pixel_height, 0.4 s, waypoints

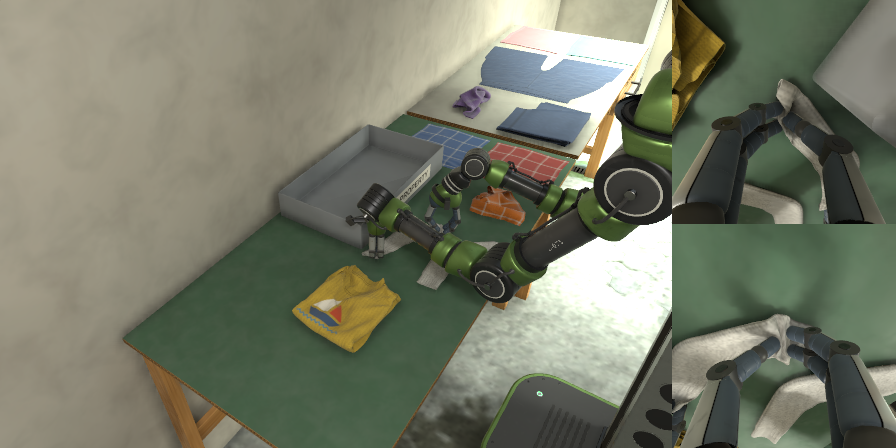R 274 986 1202, -1 100 0, 100 1 -5, 7, tips 0 -13 145, 12 11 146, -12 10 146. L 75 985 1106, 0 100 0, 11 0 99, 0, tips 0 8 146, 12 -10 147, -12 -7 148. Base. Camera 1004, -3 62 78, 100 4 0

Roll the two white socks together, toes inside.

R441228015500498499493t500507500i500494500m500493500 L376251016500500500500t500498499i500508499m500507499 B500501500
